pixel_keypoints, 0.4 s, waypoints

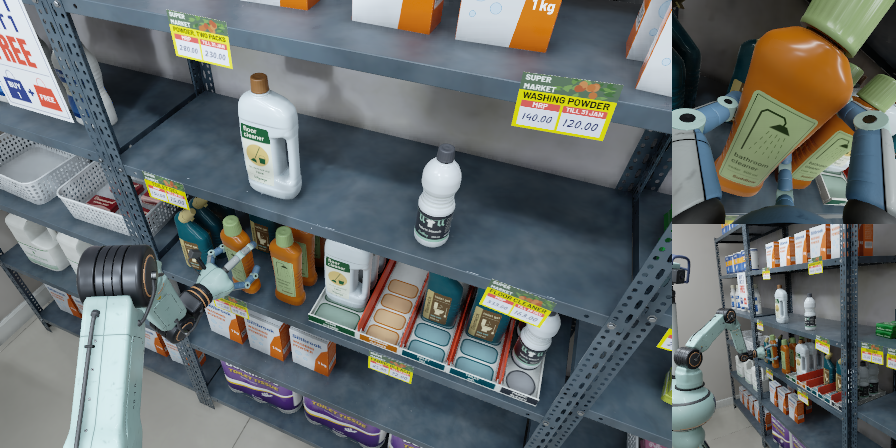R -235 76 1247, 54 -58 61, 84 38 -38, 90, tips 0 -56 146, 42 28 147, -45 28 147. Base. Camera 1071, 0 -72 -69

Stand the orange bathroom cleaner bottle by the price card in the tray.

R422627417434563422467585428t500533494i492478497m512479497 B500500500
